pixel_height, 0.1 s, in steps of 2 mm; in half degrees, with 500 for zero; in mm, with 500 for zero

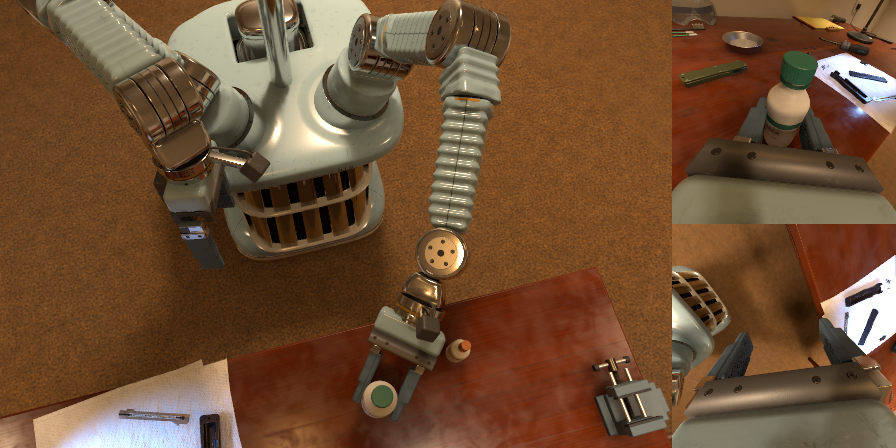R -161 752 261, 12 94 -32, -3 -32 -95, 94. L 59 849 42, -40 33 -85, -90 1 43, 45. Camera 1663, 0 94 34, 100 0 0

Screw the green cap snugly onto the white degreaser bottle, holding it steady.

R217228456500500500501 L377400407500500500495
